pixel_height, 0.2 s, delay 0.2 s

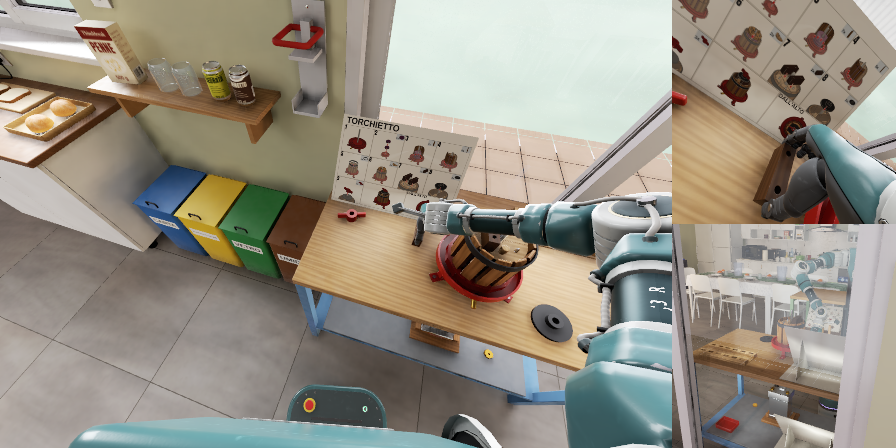R 268 683 465, 0 100 0, 35 0 94, 83, tips 15 -2 125, 21 97 126, 4 97 125, -13 92 122, -28 93 108. Base. Camera 742, 0 82 58, 100 0 0

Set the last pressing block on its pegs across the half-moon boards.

R436214150500499500485t502520501i500490502m500491500r500500500l500501500 B500500500
